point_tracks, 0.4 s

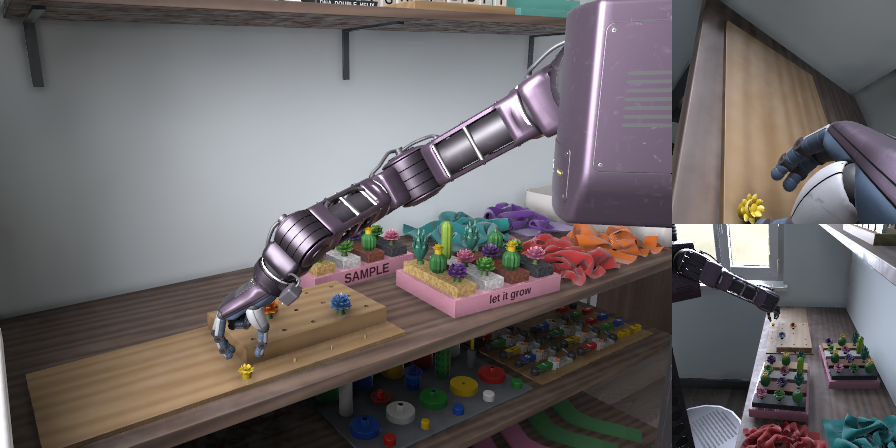R -138 188 829, 3 93 36, -100 0 9, 32, tips 13 17 105, 20 61 106, 5 61 106, -8 33 56, -18 33 50. Base. Camera 1227, -2 -97 -26
0: (235.3, 276.8, 0.785)
1: (259.9, 348.9, 0.826)
2: (226.2, 348.0, 0.831)
3: (0.013, 0.017, 0.105)
4: (0.020, 0.061, 0.106)
5: (0.005, 0.061, 0.106)
6: (-0.008, 0.033, 0.056)
7: (-0.018, 0.033, 0.050)
base: (0.000, 0.000, 0.000)

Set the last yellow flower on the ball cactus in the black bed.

0: (236.0, 295.3, 0.791)
1: (260.3, 365.9, 0.832)
2: (227.1, 364.9, 0.837)
